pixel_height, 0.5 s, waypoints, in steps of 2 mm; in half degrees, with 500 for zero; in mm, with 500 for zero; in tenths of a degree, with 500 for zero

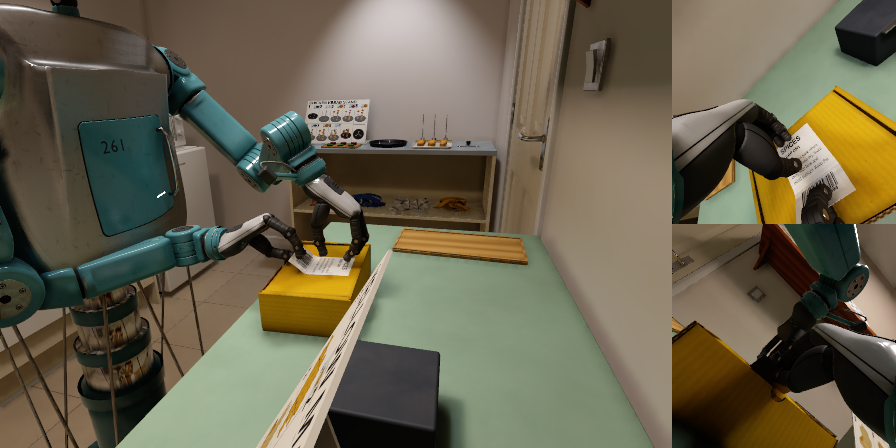R -81 281 663, 84 50 -22, 49 -86 -10, 0, tips 16 42 123, 21 52 125, 5 53 125. L -8 273 652, -9 100 3, -97 -10 21, 30, tips 15 -24 124, 21 -69 125, 4 -69 125. Base. Camera 1162, -1 32 95, 100 3 0

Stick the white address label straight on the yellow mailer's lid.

R296253440500500500500t502516493i498488495m500495498 L335264432499500500500t500499500i500500500m500500500 B500500500
